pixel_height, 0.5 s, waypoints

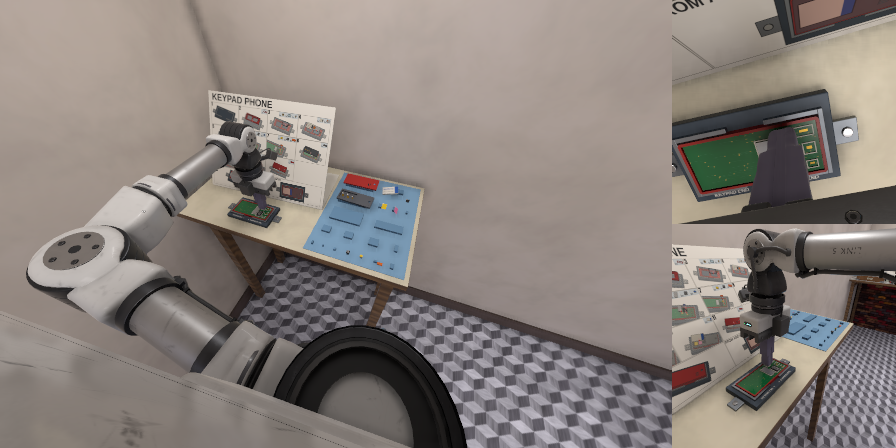R -230 498 497, 0 100 0, 94 0 -34, 0. Camera 531, 0 77 64, 100 0 0

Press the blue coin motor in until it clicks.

R262206022500500500501
